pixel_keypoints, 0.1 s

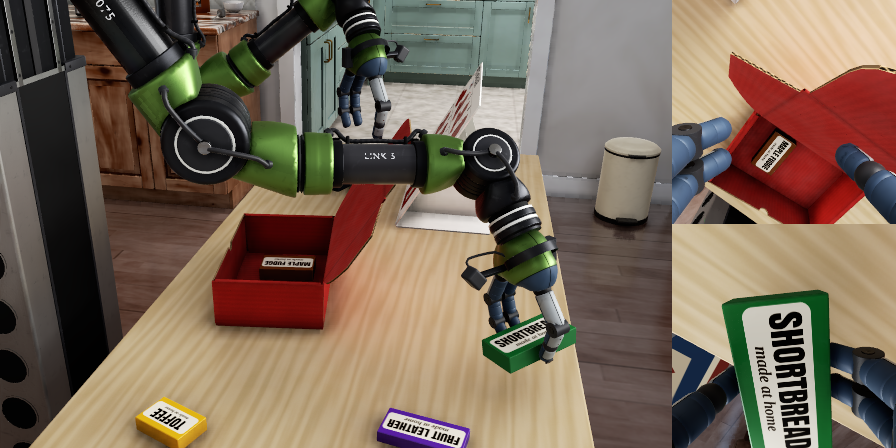R 249 150 913, 14 91 38, -44 -29 85, 51, tips 0 -34 145, 12 34 146, -12 34 146. L 49 -172 1212, 0 91 41, 46 37 -81, 70, tips 0 44 145, 12 -43 147, -12 -43 147. Base. Camera 600, 0 -91 -41

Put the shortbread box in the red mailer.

R680555500695695503682661494t500508499i500492499m500493499 L529245500542361498514340502t500501500i500500500m500500500
